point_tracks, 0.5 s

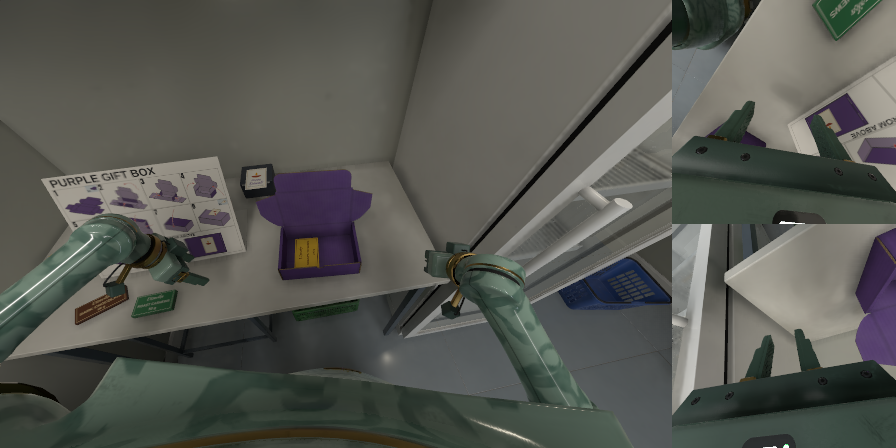R 250 78 554, 5 -6 100, -100 -8 4, 30. L -363 116 577, 18 43 88, -69 -58 42, 79. Base. Head 5 52. Camera 1494, 0 -62 -78
0: (460.9, 267.1, 0.434)
1: (446.4, 255.5, 0.553)
2: (425.8, 253.8, 0.555)
10: (152.4, 253.6, 0.471)
11: (186.2, 255.8, 0.598)
12: (202.7, 281.4, 0.556)
base: (0.000, 0.000, 0.000)
head: (0.089, 0.901)

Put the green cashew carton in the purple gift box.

0: (460.9, 267.1, 0.434)
1: (446.4, 255.6, 0.553)
2: (425.8, 253.9, 0.555)
10: (79.5, 266.8, 0.452)
11: (138.0, 268.5, 0.578)
12: (131.1, 304.6, 0.521)
head: (0.091, 0.901)
